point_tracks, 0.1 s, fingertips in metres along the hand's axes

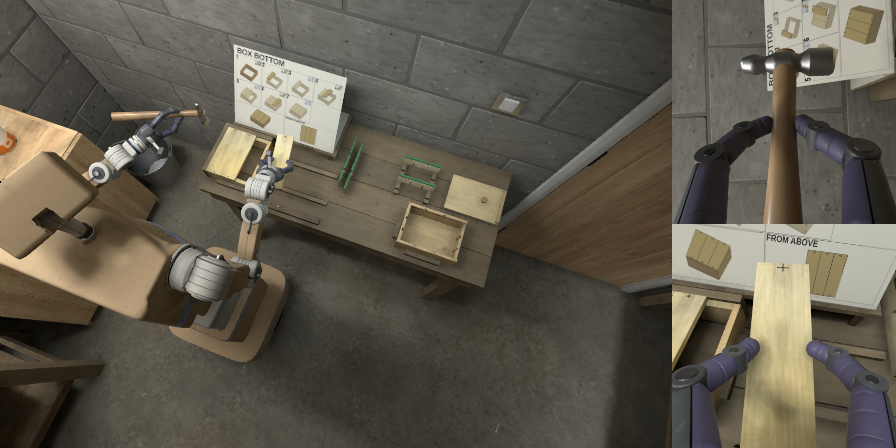R -201 -225 1364, 16 -51 85, 98 20 -6, 42, tips 0 -30 145, 0 28 146. L -538 -371 1296, 72 -66 22, 1 32 95, 15, tips 0 16 146, 0 -16 146. Base. Camera 1385, -1 -31 -95
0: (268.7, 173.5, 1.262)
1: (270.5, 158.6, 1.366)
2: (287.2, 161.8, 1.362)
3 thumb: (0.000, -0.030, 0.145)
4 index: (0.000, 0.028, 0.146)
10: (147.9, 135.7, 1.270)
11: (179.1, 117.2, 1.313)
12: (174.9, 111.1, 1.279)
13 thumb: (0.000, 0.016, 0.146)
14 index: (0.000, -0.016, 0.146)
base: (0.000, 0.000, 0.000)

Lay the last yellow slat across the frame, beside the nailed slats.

0: (268.6, 173.6, 1.261)
1: (272.5, 159.1, 1.365)
2: (285.2, 161.5, 1.362)
3 thumb: (0.000, -0.003, 0.136)
4 index: (0.000, -0.010, 0.129)
10: (147.8, 135.8, 1.270)
11: (178.1, 116.0, 1.305)
12: (175.6, 112.4, 1.285)
13 thumb: (0.000, -0.009, 0.133)
14 index: (0.000, 0.024, 0.120)
